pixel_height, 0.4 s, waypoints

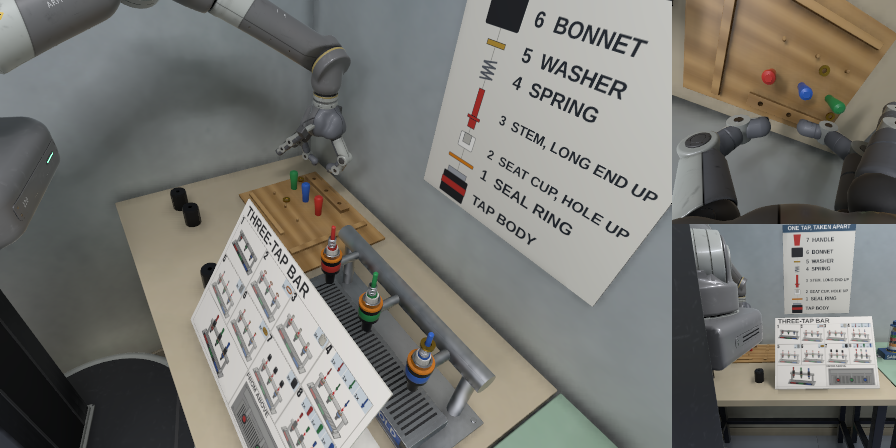R -3 575 912, -1 100 -1, -80 0 60, 32, tips 0 -29 158, 30 125 157, 0 26 160, -30 124 157. Camera 703, 4 65 76, 100 -6 0

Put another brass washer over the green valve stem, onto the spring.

R299166055501541499499t500500500i500499500m500500500r500500501
